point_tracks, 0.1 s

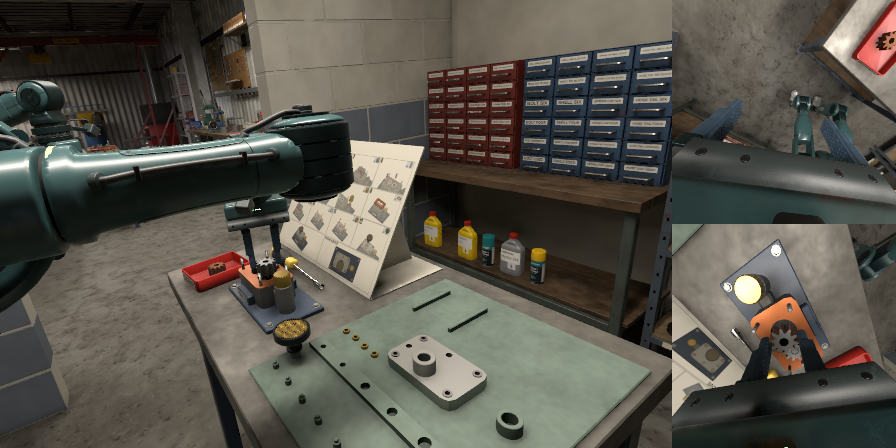R -136 69 748, 10 94 33, -96 17 -20, 37. L -566 -57 842, 10 94 32, 81 11 -57, 110. Base. Camera 376, -10 -94 -33
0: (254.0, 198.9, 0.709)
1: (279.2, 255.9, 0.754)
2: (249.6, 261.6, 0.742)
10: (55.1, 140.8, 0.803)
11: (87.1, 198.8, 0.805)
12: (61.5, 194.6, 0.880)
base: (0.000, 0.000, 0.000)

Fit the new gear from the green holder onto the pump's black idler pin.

0: (254.2, 199.9, 0.710)
1: (270.0, 258.7, 0.751)
2: (259.4, 260.7, 0.747)
10: (55.2, 140.7, 0.803)
11: (87.2, 198.8, 0.805)
12: (61.6, 194.6, 0.880)
